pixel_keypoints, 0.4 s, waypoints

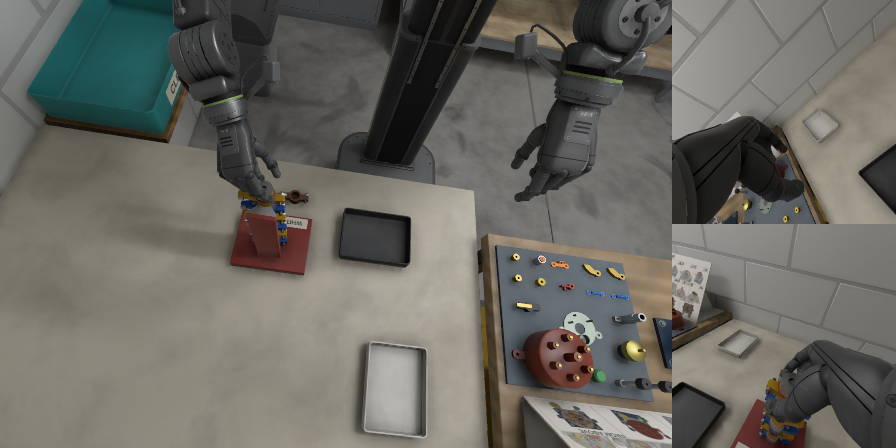R -103 -64 558, 40 42 82, -11 91 -41, 19, tips 14 18 104, 13 63 105, 6 36 63, -8 34 55, -18 33 50. L 255 -62 481, -11 39 91, 11 -91 40, 26, tips 12 -13 105, 13 -65 105, 5 -37 62, -9 -34 56, -18 -33 50. Base. Camera 748, 11 -39 -91

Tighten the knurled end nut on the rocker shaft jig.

R362377488419431488415458491t499499500i499495499m500501498r500500500l500500500 L746345500678410500683452499t500500500i500500500m500500499r500500499l500501500 B500500500
